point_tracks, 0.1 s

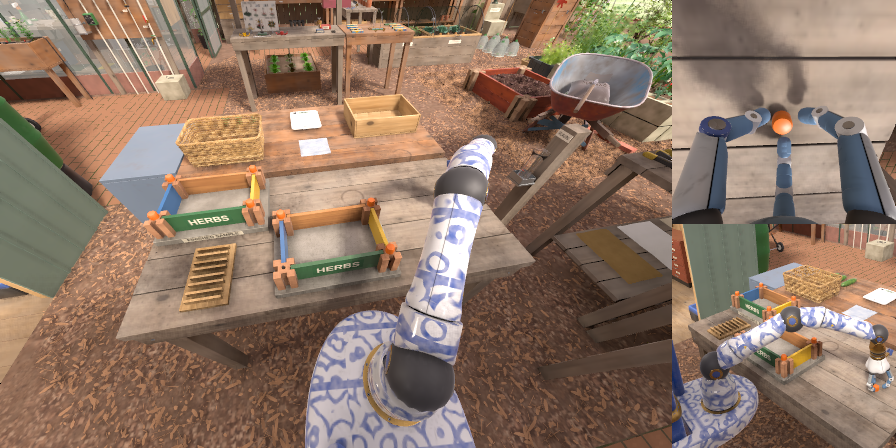R 438 -87 871, 3 55 84, 94 26 -21, 38, tips 0 -27 147, 23 14 146, -23 14 147. Base. Camera 642, 0 -64 -77
0: (461.0, 178.6, 0.771)
1: (439.8, 198.9, 0.877)
2: (455.3, 202.4, 0.865)
3: (0.000, -0.027, 0.147)
4: (0.023, 0.014, 0.146)
5: (-0.023, 0.014, 0.147)
base: (0.000, 0.000, 0.000)

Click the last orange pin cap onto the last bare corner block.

0: (460.3, 180.1, 0.775)
1: (439.3, 200.0, 0.882)
2: (454.7, 203.6, 0.870)
3: (0.000, -0.027, 0.146)
5: (-0.023, 0.013, 0.147)
